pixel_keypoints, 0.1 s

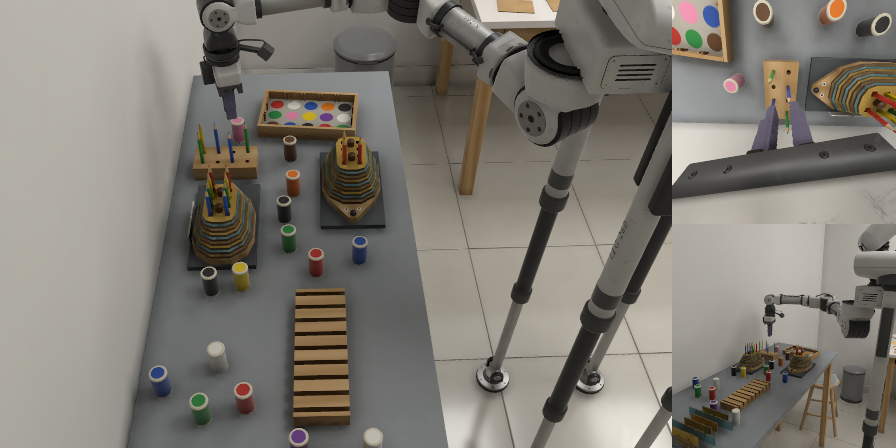R -216 -234 1423, 0 69 72, 29 69 -66, 17. Base. Camera 1032, 0 -69 -72

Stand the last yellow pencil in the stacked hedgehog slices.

R364252509372319509373335509 B500500500
